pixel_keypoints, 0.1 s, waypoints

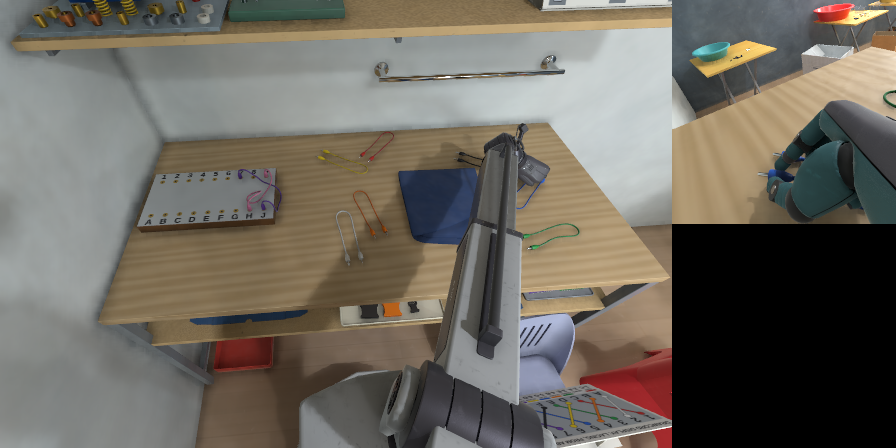R 666 -178 1064, 47 -2 88, 73 57 -37, 0, tips 15 38 121, 16 60 122, 7 33 73, -8 29 65, -17 31 58. Base. Head -5 53. Camera 1606, 0 -60 -80

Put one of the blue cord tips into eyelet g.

R704404469697410472702415472t502507498i501493498m500500500r500500498l501500501 B500500500 E497500
